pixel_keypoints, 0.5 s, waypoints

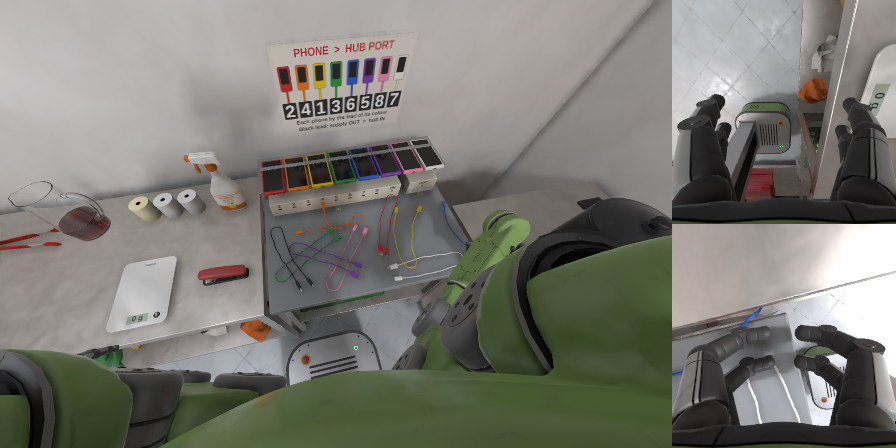R 483 139 767, 24 51 82, -1 85 -53, 21, tips 18 -19 131, 18 19 130, -18 19 130, -18 -18 130. L -572 382 529, 0 53 85, -17 -84 52, 126, tips 18 74 147, 18 -74 147, -18 -74 147, -18 74 147. Base. Camera 741, 0 -53 -85

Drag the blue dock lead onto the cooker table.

R663519435642535451645557442t500500500i500500500m500501500r500500500 L202747500
